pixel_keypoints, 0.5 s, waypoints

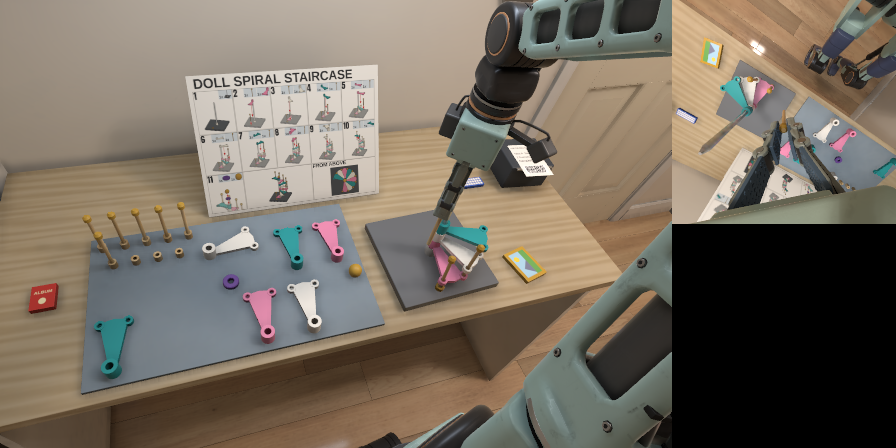R 178 -33 692, -12 63 77, -43 67 -61, 12. Base. Camera 770, 10 -63 -77

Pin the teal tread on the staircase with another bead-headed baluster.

R707370573675444561672459567 B500500500
